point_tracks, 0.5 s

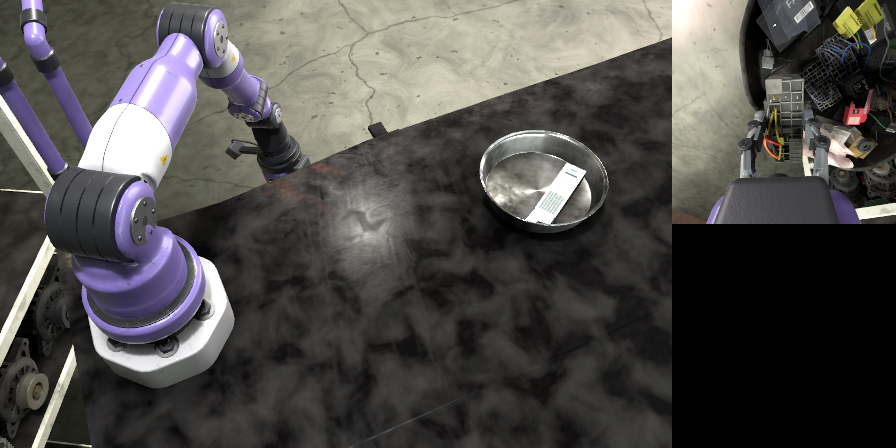R -63 -31 1061, 21 61 76, -41 76 -50, 41. Camera 1545, -6 -59 -81
0: (279.0, 156.2, 0.970)
1: (306.0, 191.8, 1.077)
2: (290.3, 218.8, 1.046)

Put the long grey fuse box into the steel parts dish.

0: (279.1, 143.3, 0.951)
1: (305.0, 183.0, 1.056)
2: (292.5, 205.2, 1.030)
